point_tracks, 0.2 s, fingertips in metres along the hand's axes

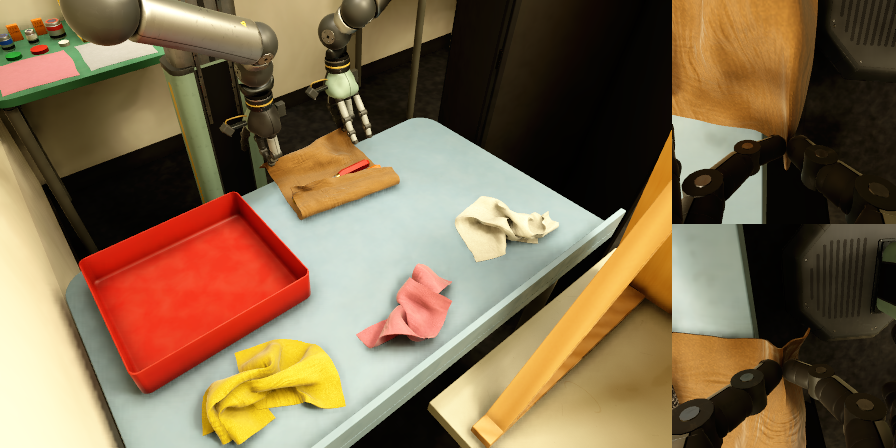R -160 -158 1100, 2 67 74, -60 -58 55, 0, tips 0 -10 145, 23 78 145, 0 6 147, -23 77 145. L 17 -257 1193, 8 76 64, -57 -49 66, 0, tips 0 11 145, 23 -84 143, 0 -6 147, -23 -81 144. Base. Camera 714, -2 -71 -70
0: (260.8, 114.1, 1.011)
1: (270.0, 158.9, 1.094)
2: (265.6, 154.7, 1.105)
3 thumb: (0.000, -0.010, 0.145)
4 index: (0.023, 0.078, 0.145)
5 middle: (0.000, 0.006, 0.147)
6 ring: (-0.023, 0.077, 0.145)
10: (337.8, 78.8, 1.116)
11: (339.3, 122.1, 1.199)
12: (343.8, 124.8, 1.186)
13 thumb: (0.000, 0.011, 0.145)
14 index: (0.023, -0.084, 0.143)
15 middle: (0.000, -0.006, 0.147)
16 ring: (-0.023, -0.081, 0.144)
base: (0.000, 0.000, 0.000)

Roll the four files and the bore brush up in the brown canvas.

0: (260.5, 115.4, 1.015)
1: (269.8, 160.0, 1.098)
2: (265.4, 155.8, 1.109)
3 thumb: (0.000, 0.003, 0.138)
5 middle: (0.000, -0.016, 0.135)
6 ring: (-0.023, 0.078, 0.145)
10: (337.4, 80.1, 1.120)
11: (338.8, 123.2, 1.204)
12: (343.2, 125.9, 1.191)
13 thumb: (0.000, -0.004, 0.138)
14 index: (0.023, -0.088, 0.140)
15 middle: (0.000, 0.016, 0.134)
